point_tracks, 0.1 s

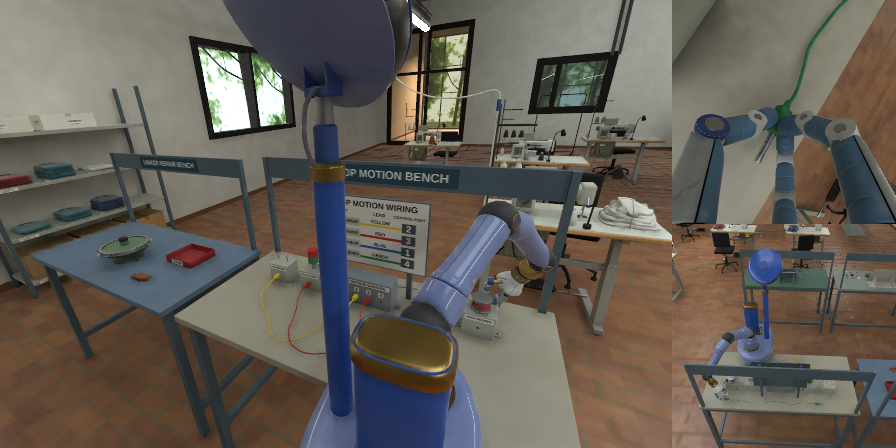R 570 277 1115, -30 65 69, 35 -60 72, 6, tips 0 -15 145, 2 1 139, -13 9 145. Base. Camera 1604, -5 -93 -37
0: (511.1, 280.6, 1.031)
1: (488.2, 300.1, 1.105)
2: (488.1, 294.6, 1.124)
3: (0.000, -0.015, 0.145)
4: (0.002, 0.001, 0.139)
5: (-0.013, 0.009, 0.145)
base: (0.000, 0.000, 0.000)

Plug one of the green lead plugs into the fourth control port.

0: (521.2, 285.6, 1.010)
1: (496.3, 303.8, 1.087)
2: (496.2, 299.4, 1.101)
3: (-0.001, 0.000, 0.137)
4: (0.000, 0.000, 0.139)
5: (0.002, -0.009, 0.133)
